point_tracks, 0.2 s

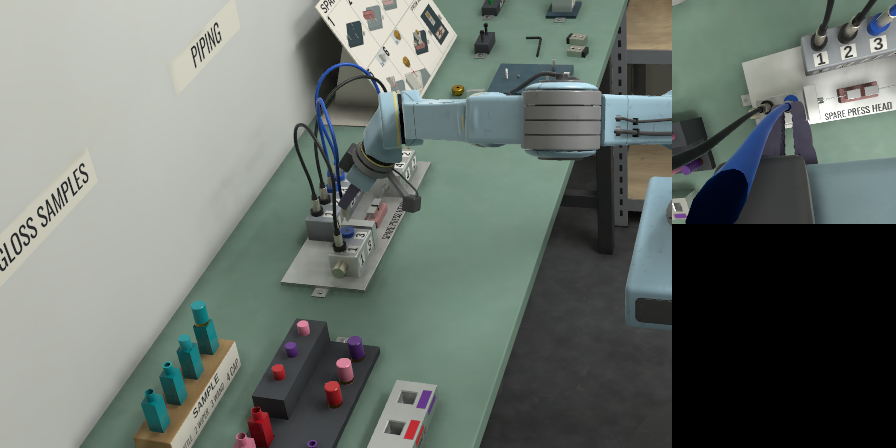R 17 -40 1835, -42 62 66, 37 -55 75, 8. Base. Camera 1901, -15 -82 -55
0: (378.5, 149.9, 1.756)
1: (342.6, 203.3, 1.824)
2: (348.7, 194.2, 1.845)
base: (0.000, 0.000, 0.000)

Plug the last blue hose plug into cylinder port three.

0: (378.8, 154.4, 1.760)
1: (342.9, 205.4, 1.832)
2: (347.0, 198.7, 1.847)
